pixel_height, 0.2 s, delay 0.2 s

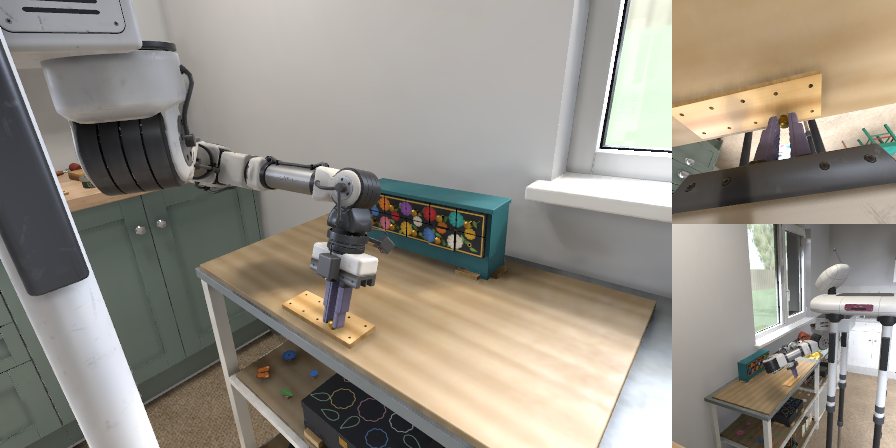R -35 385 545, -24 94 -23, 70 0 -71, 14. Base. Camera 427, -3 36 93, 100 8 0

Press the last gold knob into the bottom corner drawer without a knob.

R333311054500500500486 B500500500
